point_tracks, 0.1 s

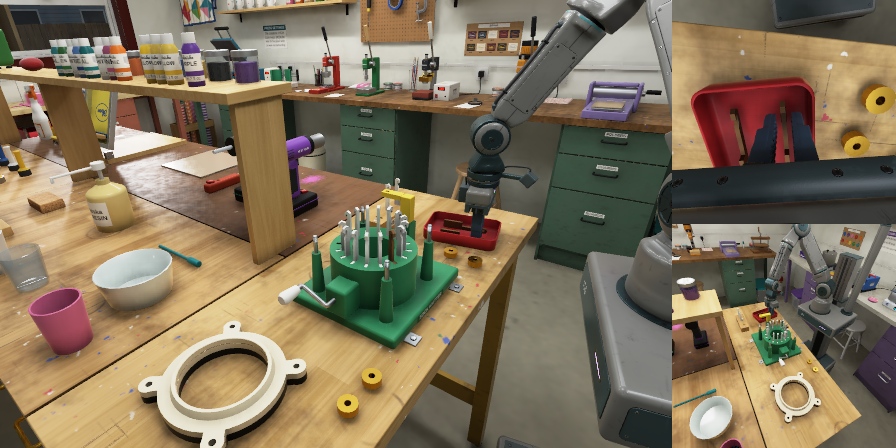R 315 22 884, 4 89 45, -46 41 -79, 15. Camera 1312, -4 -89 -44
0: (482.0, 182.7, 0.830)
1: (476.8, 229.7, 0.897)
2: (474.0, 236.4, 0.870)

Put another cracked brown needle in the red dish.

0: (482.1, 182.7, 0.830)
1: (477.1, 229.2, 0.899)
2: (473.9, 236.9, 0.868)
